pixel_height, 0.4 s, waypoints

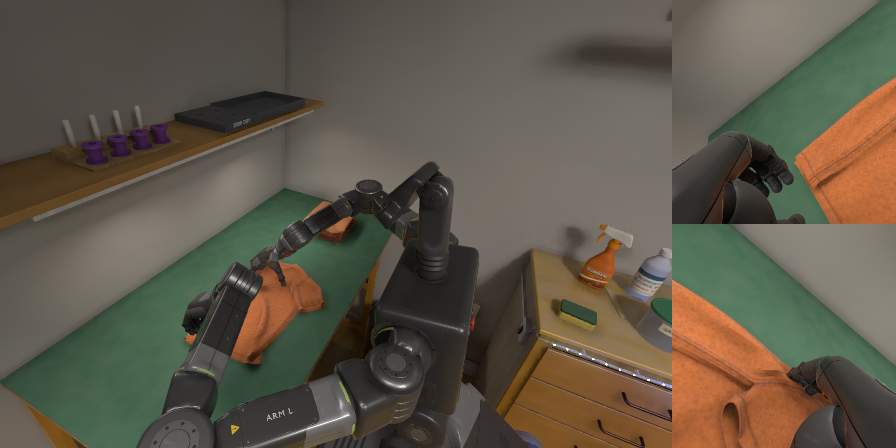R -165 759 865, 2 100 -1, -91 2 42, 96, tips 15 -13 123, 21 106 124, 4 107 126, -13 107 122, -28 104 102. L -247 672 574, 0 100 0, 93 0 -37, 30, tips 15 -24 124, 21 -69 125, 4 -69 126, -13 -70 122, -28 -71 109. Base. Camera 776, 4 52 85, 100 -8 0

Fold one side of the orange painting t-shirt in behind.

R269277016500500499500t500500500i500500500m500498501r500499501l500500500 L212325104500500500501t500501500i500500500m500500500r500500500l499500500
